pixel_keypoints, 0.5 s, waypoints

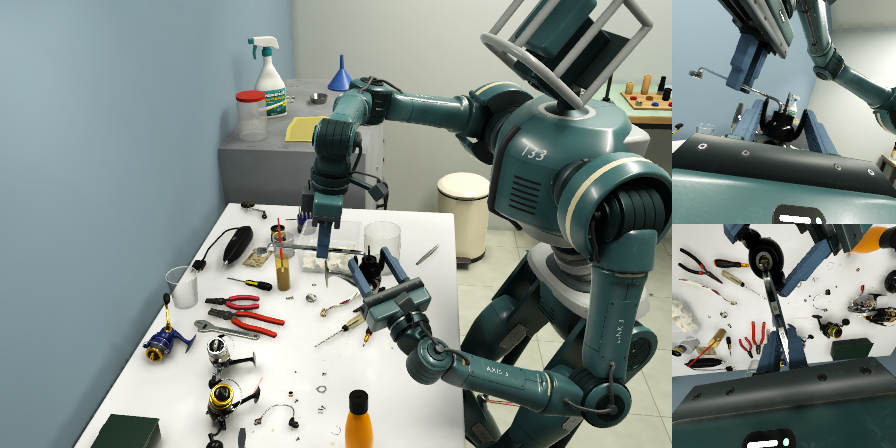R -23 43 1099, -11 87 49, -3 49 -87, 12. L 61 66 1107, -44 -75 49, 90 -31 32, 56. Base. Camera 1609, -2 -87 -49

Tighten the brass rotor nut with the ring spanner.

R484452509485536504485545513 L566636500550544498517562501 B500500500
